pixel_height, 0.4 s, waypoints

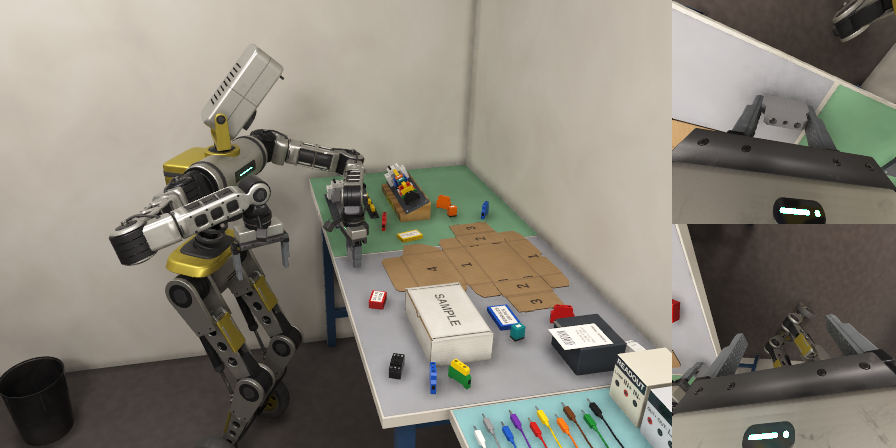R -208 721 1248, 0 100 0, -89 0 -45, 110. L 24 877 1561, 0 100 0, -31 0 95, 55. Base. Camera 896, -2 44 90, 100 4 0

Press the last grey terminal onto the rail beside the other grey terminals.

L351233087500500500490 B500500500
